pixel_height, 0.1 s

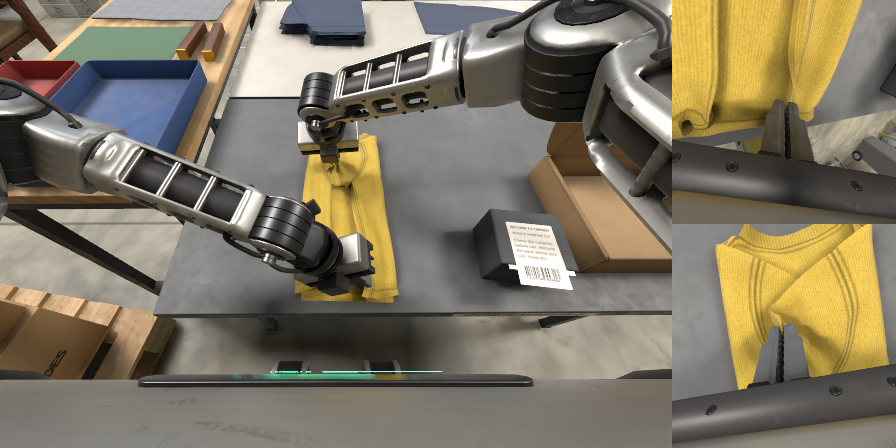R -7 427 443, 7 92 40, 100 -8 0, 4. L 47 442 159, 53 85 0, 85 -53 1, 2. Base. Head 0 58. Camera 468, 0 85 53, 100 0 0

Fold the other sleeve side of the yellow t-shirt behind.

R328157040500500500502 L362280027500500499498 B500500500 E500499
